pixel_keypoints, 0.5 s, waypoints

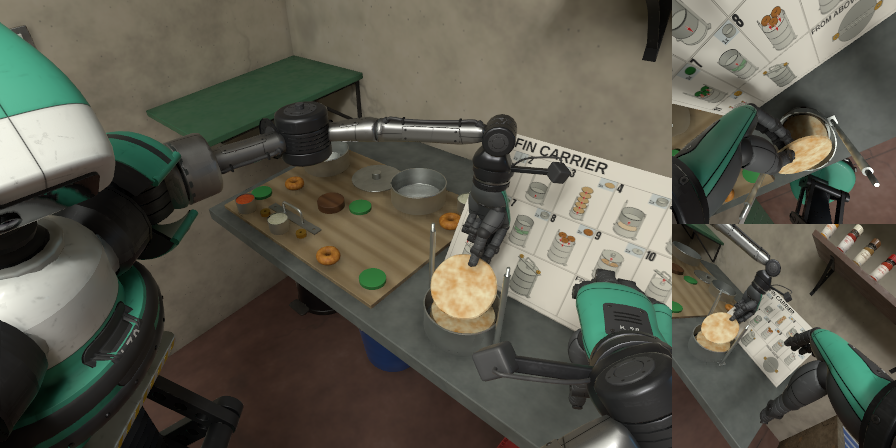R 265 128 498, 23 50 83, 30 -85 43, 96, tips 15 -12 123, 21 106 124, 4 106 125, -13 107 122, -28 104 102. L 247 64 817, -41 91 5, -55 -21 -81, 2, tips 16 -37 124, 23 -54 125, 6 -53 126, -10 -43 56, -22 -42 51. Base. Camera 706, -10 -79 -60

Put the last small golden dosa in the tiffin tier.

R771616500t500500500i500500500r500500500 L664470500634563506637564500t501487496i499505498m500504498r500500500l500500500 B500500500
